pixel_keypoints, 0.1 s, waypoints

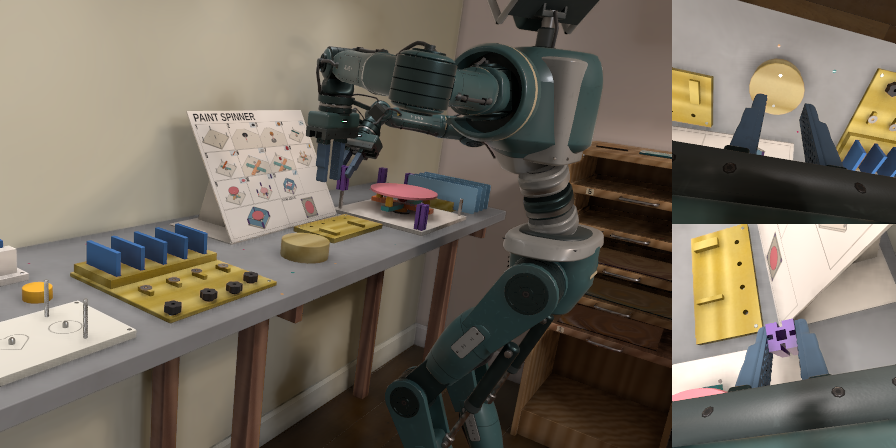R 21 -140 1624, -47 81 -36, -81 -23 53, 23. L -14 -97 1186, -10 96 25, -57 15 -81, 34. Base. Camera 389, 10 -96 -25

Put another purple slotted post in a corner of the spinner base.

R528372501512425502502422499 L498332500 B500501500
